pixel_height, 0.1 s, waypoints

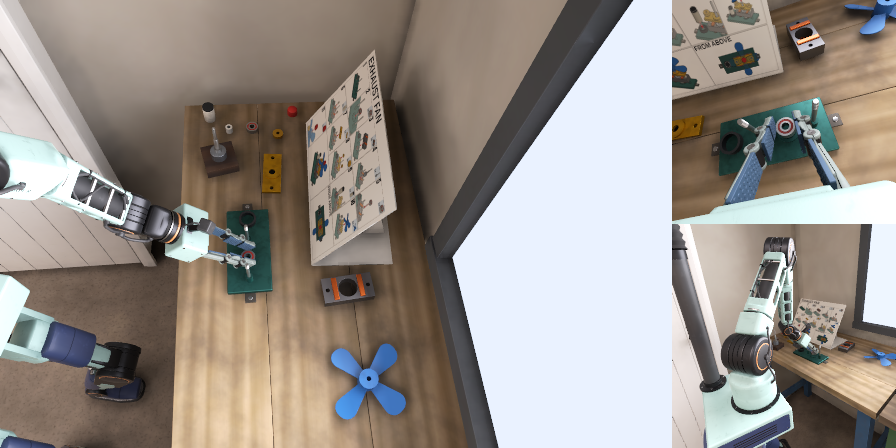R -120 1002 457, 68 73 8, 11 0 -99, 30. Base. Camera 1058, 7 88 47, 100 -8 0

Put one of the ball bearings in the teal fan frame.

R244254047500500503488
